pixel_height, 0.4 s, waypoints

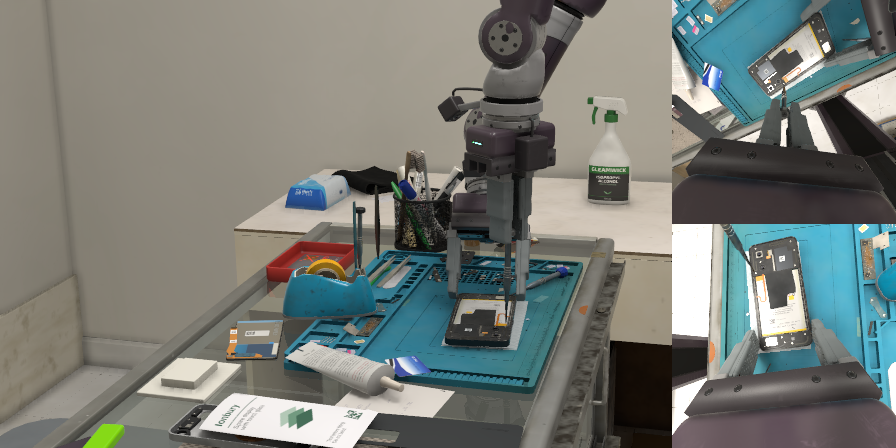R 177 460 1354, -12 80 -59, -98 0 19, 74. L 188 353 1245, -1 100 0, 84 1 54, 14. Base. Camera 486, -1 26 96, 100 3 0

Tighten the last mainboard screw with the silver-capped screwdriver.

R486287026500500500494 L507230132501465500486 B500500500
